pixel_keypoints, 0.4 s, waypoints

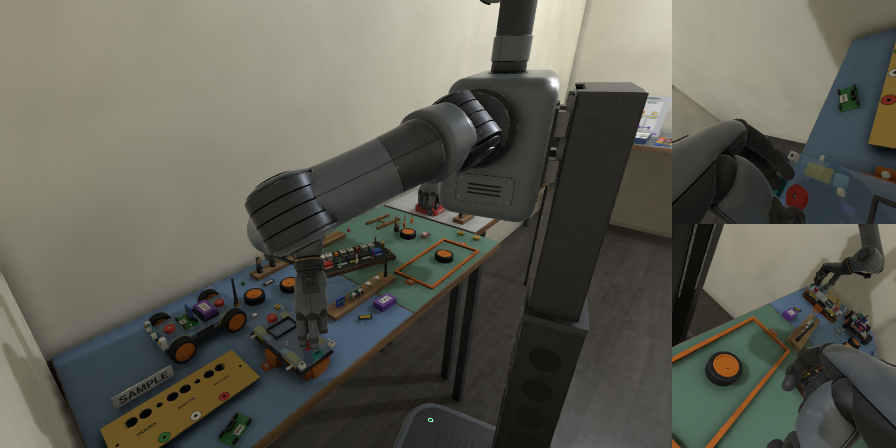R 333 -41 1270, 4 91 42, -59 35 -72, 31, tips 17 14 109, 27 79 110, 6 44 75, -13 40 67. L -62 239 788, 2 90 43, -15 -42 90, 28, tips 17 -24 124, 26 -69 125, 6 -69 125, -13 -40 66. Base. Camera 632, -4 -91 -42

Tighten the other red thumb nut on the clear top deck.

R597432499597477500591485499t500500500i500500501m500500500r500500500 L467596498460659487481671509t500500500i500500500m500500500r500500500 B500500500
